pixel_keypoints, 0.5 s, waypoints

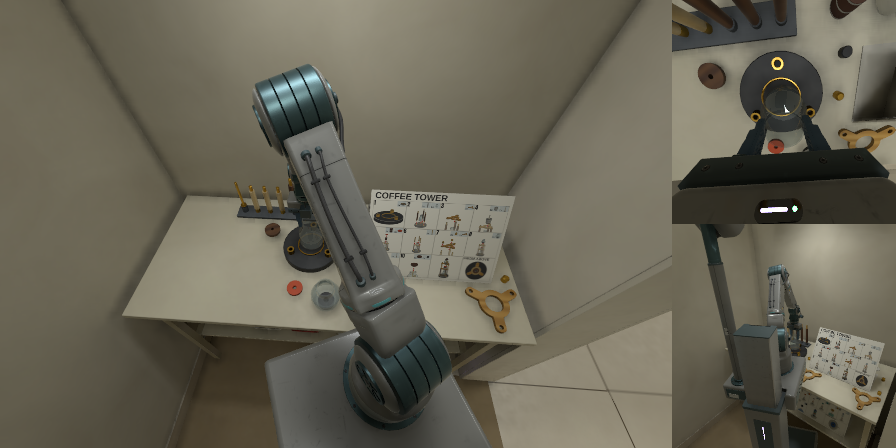R -83 -2 900, 0 62 78, 100 7 -5, 51. Base. Head -19 52. Camera 861, 0 -62 -79

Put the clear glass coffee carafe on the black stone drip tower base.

R469463519463499517481501517 B500500500
